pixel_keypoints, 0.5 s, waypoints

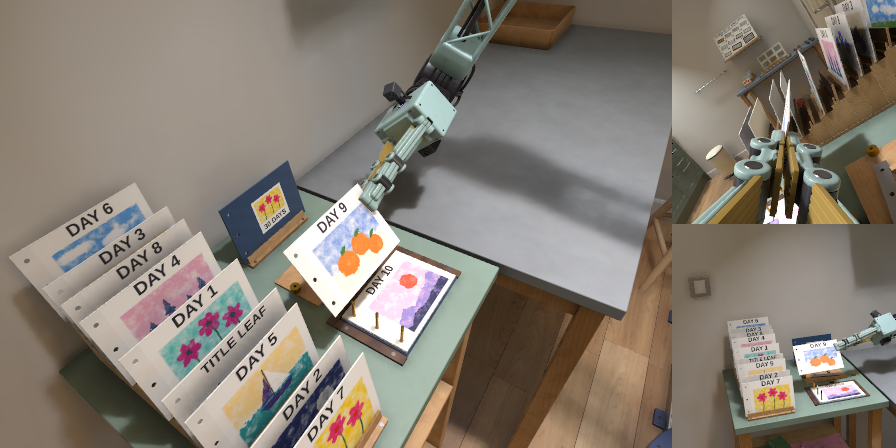R 55 -44 678, -46 73 -51, -53 23 81, 1. Base. Camera 574, -7 -75 -66

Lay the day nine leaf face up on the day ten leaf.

R585417553566479548565488541 B500500500
